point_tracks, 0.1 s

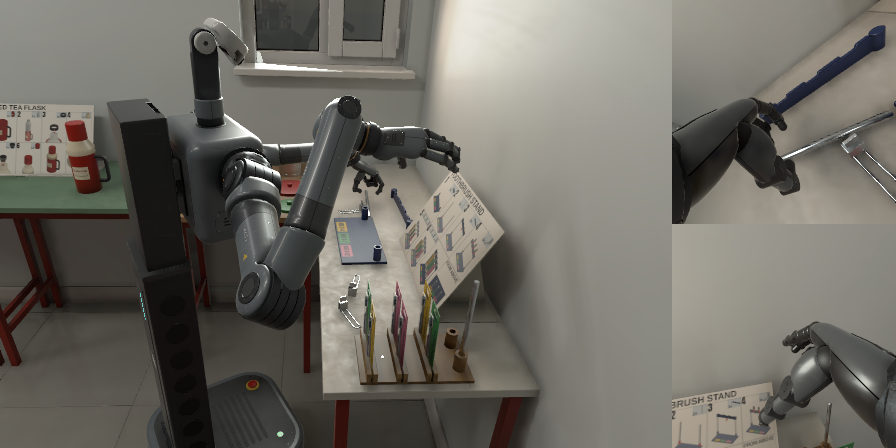R 193 -136 978, 57 37 73, 81 -10 -57, 96, tips 17 -13 122, 29 106 123, 6 107 125, -18 107 121. L 123 -123 1806, -1 88 47, -98 7 -16, 32, tips 17 -15 109, 27 -83 118, 6 -44 75, -13 -40 66. Base. Camera 772, 3 -88 -47
0: (400.1, 128.3, 0.889)
1: (402.0, 163.0, 1.011)
2: (453.2, 152.7, 0.944)
3: (0.017, -0.013, 0.122)
4: (0.029, 0.106, 0.123)
5: (0.006, 0.107, 0.125)
6: (-0.018, 0.107, 0.121)
10: (368.0, 162.0, 1.750)
11: (360.2, 191.6, 1.802)
12: (373.2, 190.8, 1.810)
13: (0.017, -0.015, 0.109)
14: (0.027, -0.083, 0.118)
15: (0.006, -0.044, 0.075)
16: (-0.013, -0.040, 0.066)
base: (0.000, 0.000, 0.000)

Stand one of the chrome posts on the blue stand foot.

0: (400.1, 128.2, 0.890)
1: (402.0, 162.9, 1.011)
2: (453.1, 152.7, 0.944)
10: (367.4, 164.1, 1.747)
11: (361.9, 193.8, 1.800)
12: (371.3, 192.7, 1.808)
13: (0.017, -0.025, 0.107)
14: (0.026, -0.073, 0.109)
16: (-0.014, -0.040, 0.067)
